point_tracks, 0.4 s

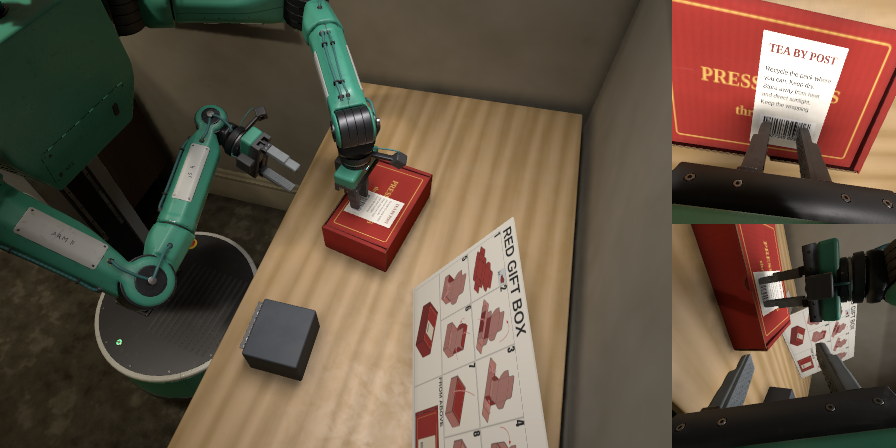R -98 -103 1026, 84 54 -7, 21 -45 -87, 70. L 52 -59 1060, 9 60 80, -49 72 -48, 30. Base. Camera 905, -8 -60 -80
0: (244.5, 146.2, 1.035)
1: (287.2, 186.2, 1.065)
2: (292.7, 164.1, 0.987)
10: (355.3, 158.9, 0.964)
11: (352.9, 204.3, 1.048)
12: (363.3, 188.9, 1.072)
base: (0.000, 0.000, 0.000)

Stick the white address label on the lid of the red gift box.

0: (245.5, 146.8, 1.035)
1: (288.1, 186.9, 1.066)
2: (293.7, 164.8, 0.987)
10: (356.1, 161.9, 0.970)
11: (353.3, 206.7, 1.054)
12: (363.6, 191.4, 1.078)
